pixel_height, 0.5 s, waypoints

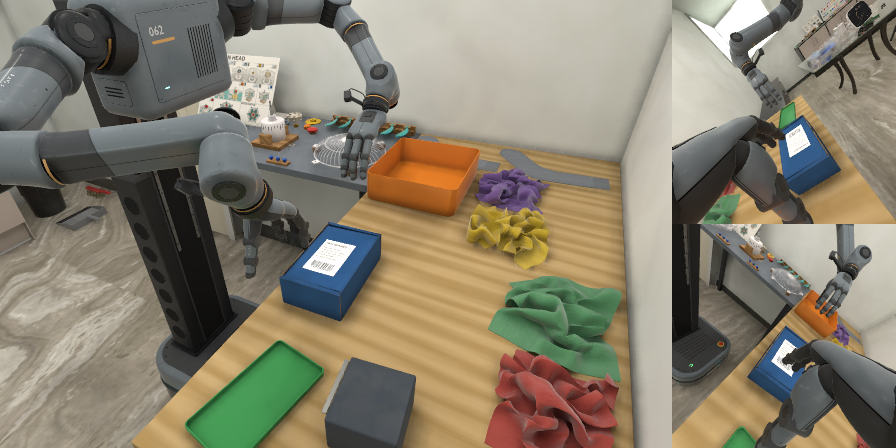R -134 440 575, -5 99 -9, 43 11 90, 96, tips 17 -13 122, 29 106 124, 6 107 125, -18 107 121. L 34 438 902, -6 98 -19, 38 19 91, 96, tips 17 13 122, 29 -106 123, 6 -107 124, -18 -107 121. Base. Camera 639, -2 55 83, 100 4 0

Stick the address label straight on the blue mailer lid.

done
